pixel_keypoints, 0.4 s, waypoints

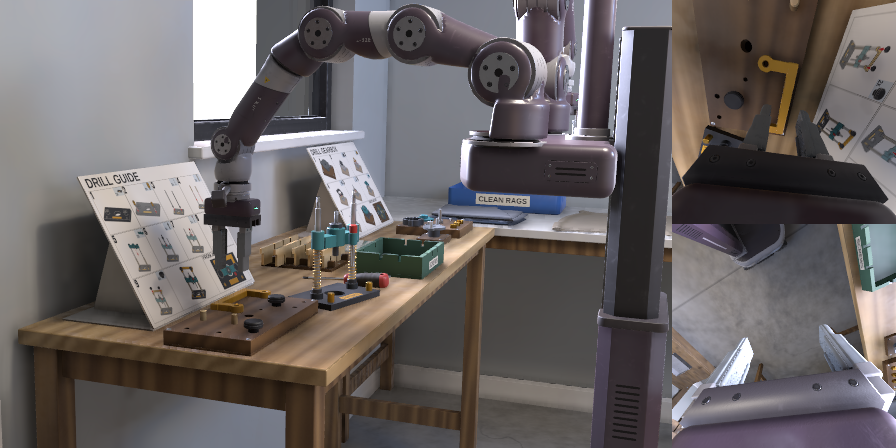R 500 -177 1932, -2 99 15, -81 -11 58, 94. L -195 74 1576, -3 99 14, -94 -7 33, 36. Base. Camera 407, 2 -99 -15

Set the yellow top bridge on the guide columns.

R716305501738385501691381501 L395463501381557501408560501 B501500500
